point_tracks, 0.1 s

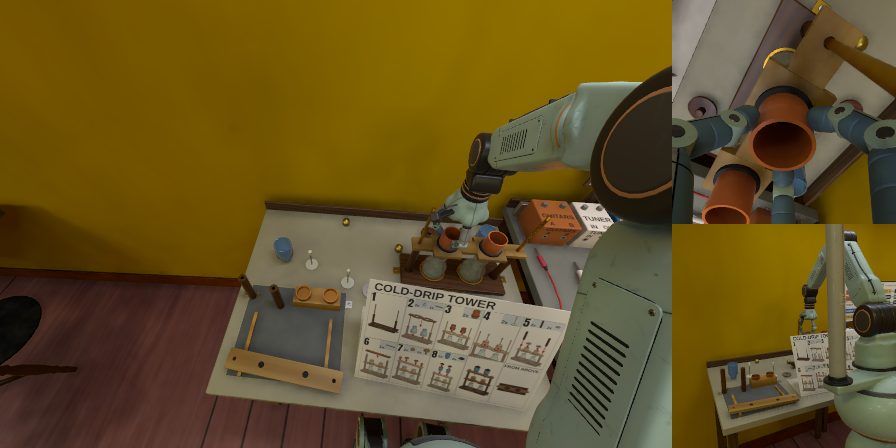R 295 29 701, 1 63 78, 9 -78 62, 41, tips 0 -29 146, 23 14 146, -26 14 146. Base. Head 6 52. Camera 1516, 0 -61 -79
0: (468.1, 202.3, 0.607)
1: (452.8, 244.3, 0.682)
2: (448.7, 225.2, 0.720)
3: (0.000, -0.029, 0.146)
4: (0.023, 0.014, 0.146)
5: (-0.026, 0.014, 0.146)
base: (0.000, 0.000, 0.000)
head: (0.104, 0.908)

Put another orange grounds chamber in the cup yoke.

0: (467.1, 204.1, 0.612)
1: (451.4, 243.2, 0.691)
2: (448.3, 228.7, 0.720)
3: (0.000, -0.015, 0.141)
4: (0.007, 0.005, 0.139)
5: (-0.009, 0.004, 0.139)
